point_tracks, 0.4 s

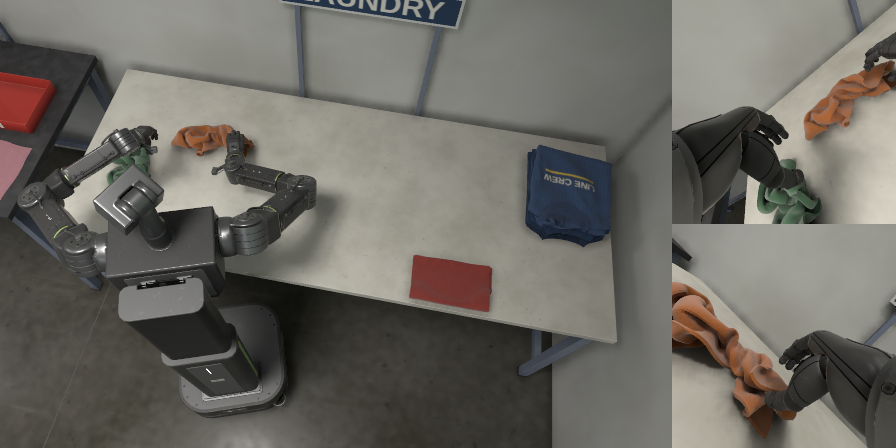R -385 -299 1932, -9 -14 99, -10 -98 -15, 40, tips 13 13 104, 17 66 105, 4 66 105, -11 66 102, -23 68 92. L -629 -272 1764, -2 37 93, -6 93 -37, 46, tips 12 -10 104, 18 -68 105, 3 -69 105, -11 -69 102, -23 -71 92. Base. Camera 2467, 2 -45 -89
0: (229.0, 143.1, 1.814)
1: (233.5, 151.6, 1.937)
2: (231.5, 135.5, 1.928)
3: (0.013, 0.013, 0.104)
4: (0.017, 0.066, 0.105)
5: (0.004, 0.066, 0.105)
6: (-0.011, 0.066, 0.102)
7: (-0.023, 0.068, 0.092)
10: (140.2, 124.7, 1.653)
11: (150.0, 152.2, 1.752)
12: (153.7, 135.6, 1.776)
13: (0.012, -0.010, 0.104)
14: (0.018, -0.068, 0.105)
15: (0.003, -0.069, 0.105)
16: (-0.011, -0.069, 0.102)
17: (-0.023, -0.071, 0.092)
base: (0.000, 0.000, 0.000)

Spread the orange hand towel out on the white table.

0: (229.9, 143.7, 1.838)
1: (234.3, 152.1, 1.961)
2: (232.4, 136.2, 1.952)
10: (140.1, 124.8, 1.652)
11: (150.0, 152.3, 1.752)
12: (153.7, 135.7, 1.776)
14: (0.018, -0.069, 0.105)
